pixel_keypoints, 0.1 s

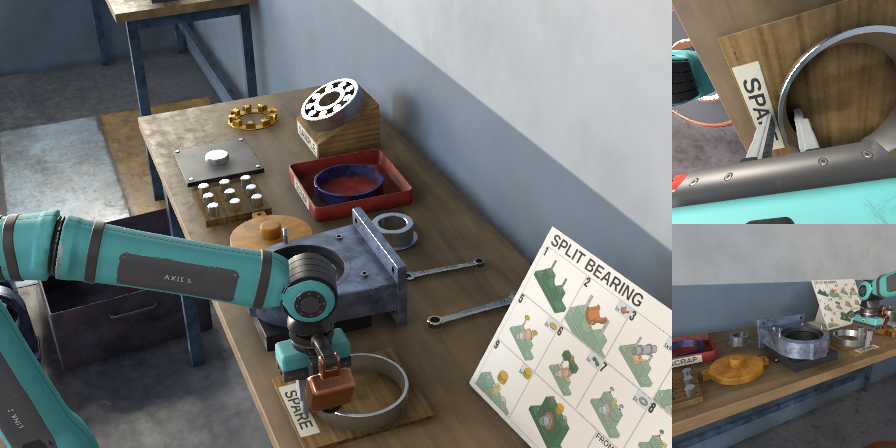R -32 290 1557, 4 86 50, 94 -20 26, 28. Camera 1054, -5 -86 -50

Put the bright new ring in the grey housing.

R474676500473766502485762498
